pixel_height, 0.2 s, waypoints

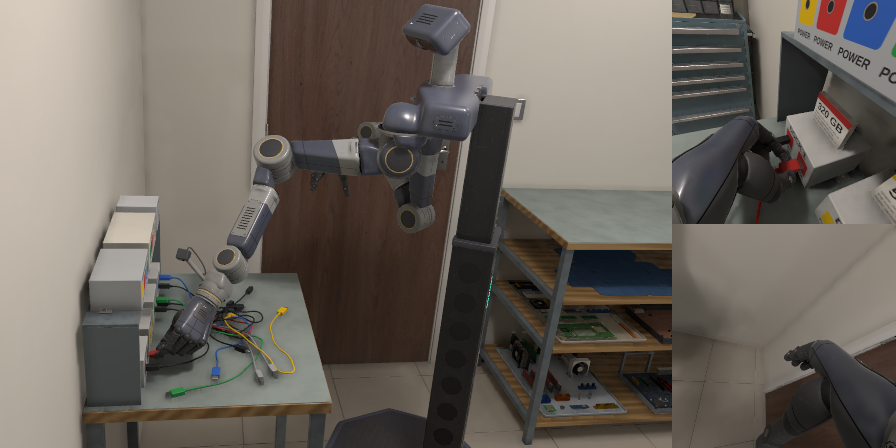R 34 700 2129, 0 100 0, -95 0 30, 96, tips 15 -12 123, 21 106 124, 4 106 125, -13 107 122, -28 104 102. L -312 791 1245, -64 77 -8, -13 0 99, 3, tips 14 -35 123, 16 -60 125, 7 -45 62, -10 -43 56, -22 -42 51. Base. Camera 834, 3 36 93, 100 -8 0

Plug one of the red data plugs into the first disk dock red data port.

R329189134500500500500 L156349041500502501497t505481492i503520491m500501502r500500500l501501501 B500500500
